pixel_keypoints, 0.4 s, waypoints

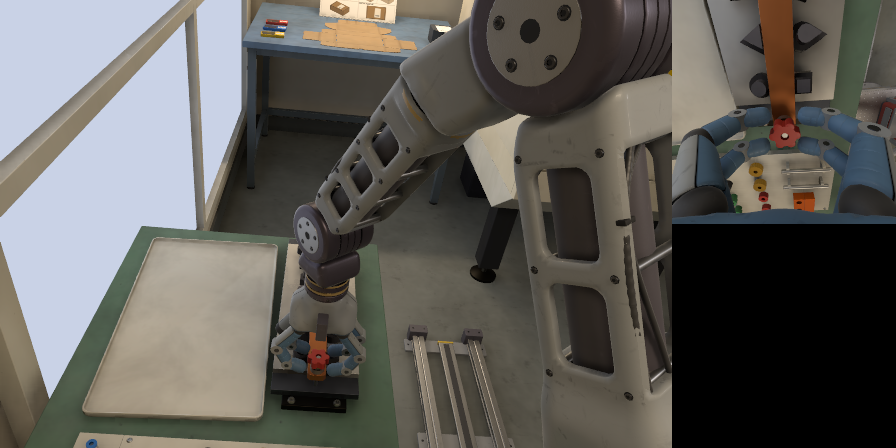R -28 210 808, -10 82 56, 99 11 2, 26, tips 19 -21 131, 18 22 130, -18 22 130, -18 -23 130. Base. Camera 1518, 10 -82 -56

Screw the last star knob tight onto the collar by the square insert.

R487618500471718482489694517t500501500i500499501m500498500r500503501
